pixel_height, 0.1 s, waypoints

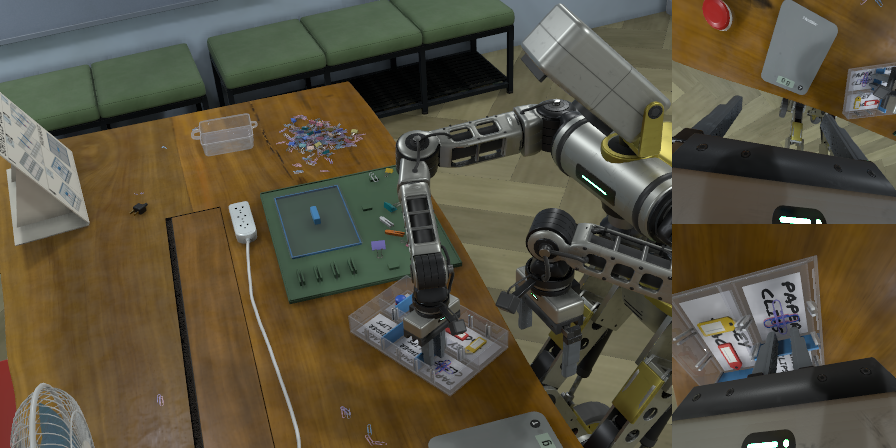R 66 1209 1250, 0 100 0, -73 0 -68, 19. L 226 957 995, 0 100 0, -37 0 93, 110. Base. Camera 1238, -6 57 82, 99 10 0

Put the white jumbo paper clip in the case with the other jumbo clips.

R432343054500500501500 L545342281 B499500500
